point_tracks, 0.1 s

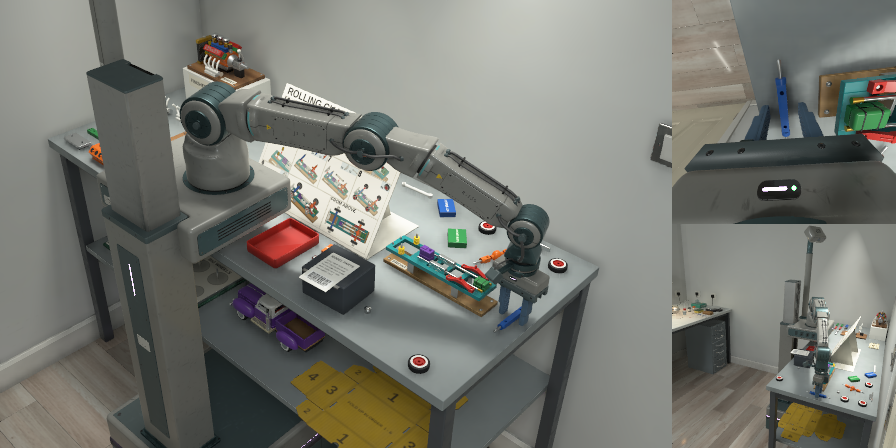R 375 189 1694, 0 82 57, -69 -41 59, 40. Base. Camera 1134, 0 -82 -57
0: (520.2, 267.3, 1.626)
1: (524.6, 319.2, 1.676)
2: (501.0, 305.6, 1.712)
base: (0.000, 0.000, 0.000)

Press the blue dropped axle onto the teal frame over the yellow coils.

0: (519.8, 268.9, 1.629)
1: (524.3, 320.9, 1.679)
2: (500.8, 307.4, 1.715)
